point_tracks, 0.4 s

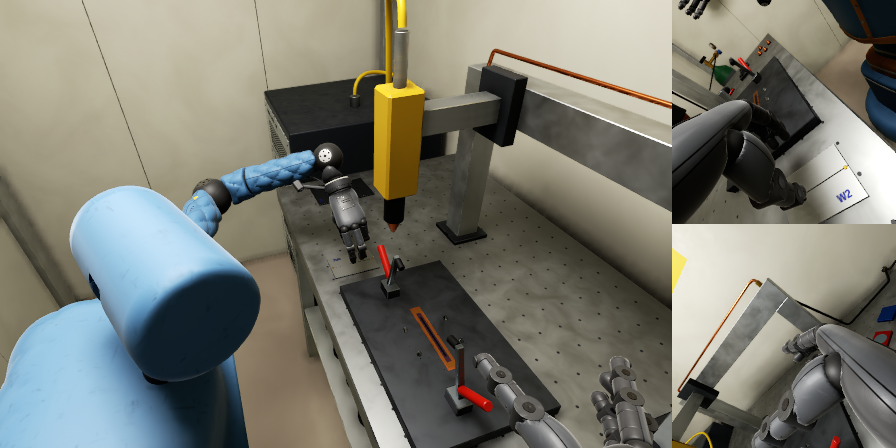R 195 135 358, 5 -53 84, 100 9 0, 96, tips 17 -13 122, 29 106 123, 6 107 125, -18 107 121. L 36 57 957, 20 82 54, -32 -47 82, 58, tips 17 -10 124, 27 -85 125, 6 -84 125, -13 -40 67. Camera 645, -5 -82 -58
0: (627.1, 530.0, 0.257)
1: (487.3, 366.3, 0.358)
2: (615.4, 378.2, 0.358)
3: (0.017, -0.013, 0.122)
4: (0.029, 0.106, 0.123)
5: (0.006, 0.107, 0.125)
6: (-0.018, 0.107, 0.121)
10: (340.7, 204.6, 0.892)
11: (344.6, 238.4, 0.989)
12: (355.8, 255.1, 0.925)
13: (0.017, -0.010, 0.124)
14: (0.027, -0.085, 0.125)
15: (0.006, -0.084, 0.125)
16: (-0.013, -0.040, 0.067)

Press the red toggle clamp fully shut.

10: (326.6, 210.2, 0.860)
11: (347.3, 244.5, 0.943)
12: (356.9, 255.5, 0.887)
13: (0.017, -0.018, 0.124)
14: (0.026, -0.075, 0.125)
15: (0.006, -0.075, 0.125)
16: (-0.013, -0.040, 0.066)
